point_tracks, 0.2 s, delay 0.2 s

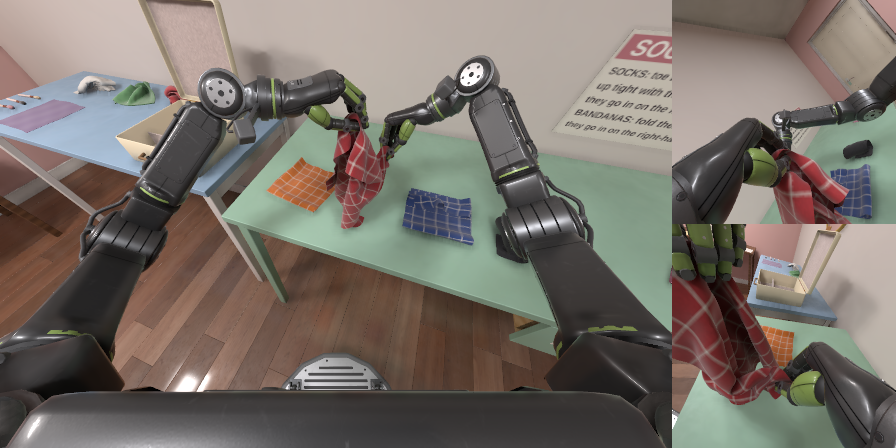R 131 -175 571, -26 77 58, -74 -55 40, 0, tips 16 46 124, 21 54 127, 4 52 126, -13 47 122, -27 49 110. L 38 -181 418, 69 32 65, -70 53 48, 0, tips 16 -49 120, 19 -61 126, 3 -55 124, -13 -52 122, -28 -54 109. Base. Head 0 52. Camera 720, 0 -61 -79
0: (407.4, 103.6, 0.501)
1: (389.6, 156.1, 0.567)
2: (383.1, 152.8, 0.575)
3: (0.016, 0.046, 0.124)
4: (0.021, 0.054, 0.127)
5: (0.004, 0.052, 0.126)
6: (-0.013, 0.047, 0.122)
7: (-0.027, 0.049, 0.110)
10: (305.3, 78.6, 0.341)
11: (351.3, 130.0, 0.423)
12: (359.2, 122.1, 0.414)
13: (0.016, -0.049, 0.120)
14: (0.019, -0.061, 0.126)
15: (0.003, -0.055, 0.124)
16: (-0.013, -0.052, 0.122)
17: (-0.028, -0.054, 0.109)
base: (0.000, 0.000, 0.000)
head: (0.000, 0.907)

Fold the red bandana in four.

0: (406.2, 104.6, 0.504)
1: (392.7, 155.4, 0.583)
2: (385.7, 152.6, 0.588)
3: (0.019, 0.078, 0.106)
4: (0.019, 0.030, 0.116)
5: (0.005, 0.041, 0.120)
6: (-0.013, 0.048, 0.122)
10: (307.0, 103.3, 0.365)
11: (350.2, 147.2, 0.447)
12: (357.6, 140.0, 0.438)
13: (0.019, -0.068, 0.109)
14: (0.020, -0.040, 0.118)
15: (0.004, -0.049, 0.121)
16: (-0.013, -0.053, 0.122)
